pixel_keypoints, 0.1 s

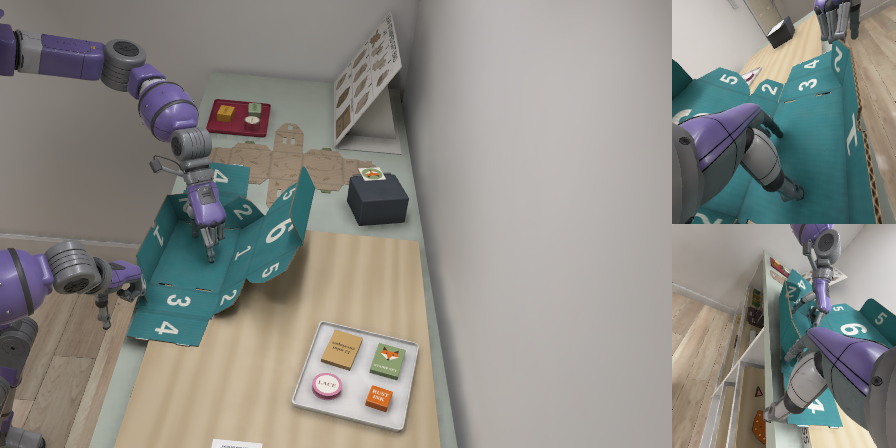R -409 158 1415, -1 77 64, 42 -57 70, 54, tips 15 0 125, 16 93 125, 6 44 75, -10 40 66. L -290 47 1611, -10 81 58, -49 -54 68, 55, tips 14 2 124, 15 -92 125, 6 -44 74, -10 -41 66. Base. Camera 1038, 10 -81 -58

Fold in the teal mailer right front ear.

R297545504291633502317595506t500500500i500500500m500500500r500500500 L367471506360521508374553506t502499501i500497501m500500500r500500500
